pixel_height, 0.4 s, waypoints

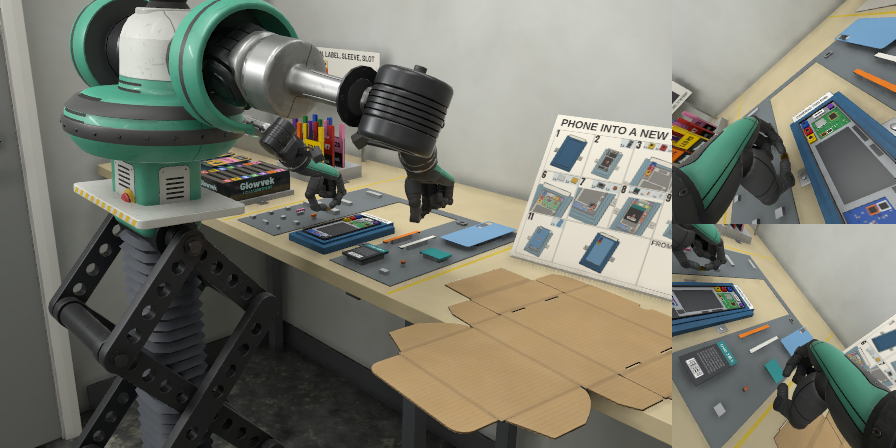R 155 427 1275, 1 100 1, 43 -1 90, 2, tips 17 34 107, 18 60 108, 6 43 75, -10 40 66, -21 39 60. L -22 486 1538, 6 100 7, -75 9 -66, 2, tips 18 -34 106, 19 -58 108, 7 -45 64, -10 -42 58, -22 -41 52. Base. Camera 522, 0 32 95, 100 1 0

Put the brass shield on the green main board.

R420221095500500500501t500499500i500500500m500500500r501500500l500500500 L362218030505500495498t500496498i500503498m500500500r500500500l500500500 B500500500
